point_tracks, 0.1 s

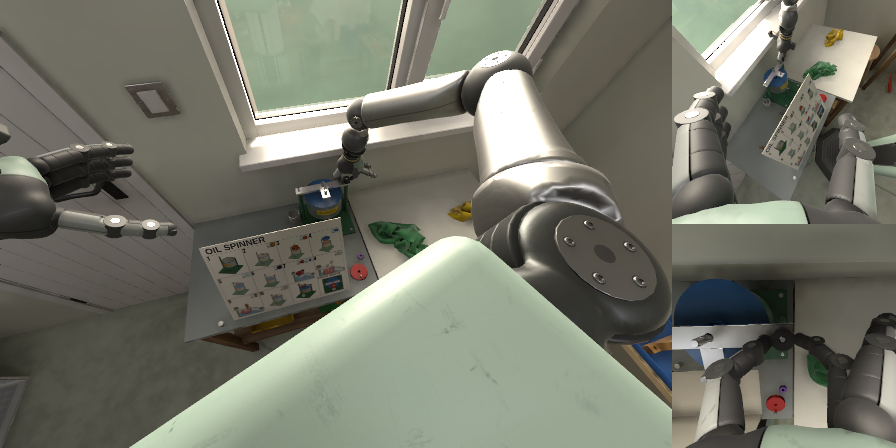R 43 -175 863, -5 31 95, 95 -28 14, 23, tips 0 -23 145, 23 98 133, 0 18 146, -23 102 129. L -291 -46 332, 53 -19 83, 65 71 -26, 126, tips 0 76 145, 23 -74 147, 0 -74 147, -23 -74 147. Base. Camera 839, 0 -55 -84
0: (349.8, 159.7, 0.749)
1: (340.9, 179.0, 0.860)
2: (351.5, 176.2, 0.866)
3: (0.000, -0.023, 0.145)
4: (0.023, 0.098, 0.133)
5: (0.000, 0.018, 0.146)
6: (-0.023, 0.102, 0.129)
10: (-6.1, 201.0, 0.233)
11: (160.9, 227.6, 0.314)
12: (118.6, 160.5, 0.351)
13: (0.000, 0.076, 0.145)
14: (0.023, -0.074, 0.147)
15: (0.000, -0.074, 0.147)
16: (-0.023, -0.074, 0.147)
base: (0.000, 0.000, 0.000)

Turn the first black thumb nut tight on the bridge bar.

0: (344.7, 159.9, 0.750)
1: (342.4, 177.6, 0.865)
2: (348.9, 178.0, 0.862)
3: (0.000, -0.004, 0.138)
4: (0.023, 0.095, 0.136)
5: (0.000, -0.009, 0.133)
6: (-0.023, 0.096, 0.134)
10: (-5.9, 200.8, 0.233)
11: (161.0, 227.4, 0.314)
12: (118.7, 160.4, 0.351)
